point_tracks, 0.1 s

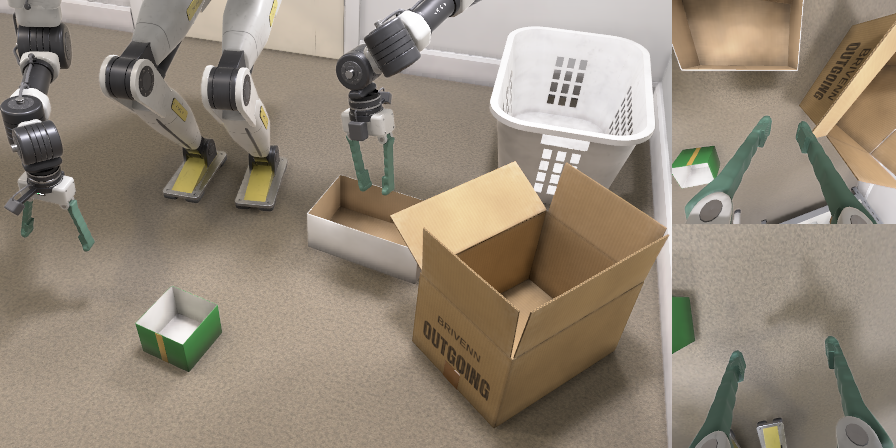R -600 27 1468, -12 74 67, -97 -22 6, 124. L 84 -82 1414, 15 87 46, 79 17 -58, 40. Camera 1176, 0 -76 -66
0: (47.7, 193.0, 1.387)
1: (88.5, 242.8, 1.463)
2: (25.2, 228.3, 1.472)
10: (367.9, 129.4, 1.359)
11: (387.3, 185.5, 1.396)
12: (363.4, 181.5, 1.432)

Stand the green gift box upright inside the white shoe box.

0: (47.7, 193.2, 1.388)
1: (88.5, 243.0, 1.463)
2: (25.3, 228.5, 1.472)
10: (353.0, 144.3, 1.358)
11: (371.2, 201.1, 1.393)
12: (349.9, 195.0, 1.433)
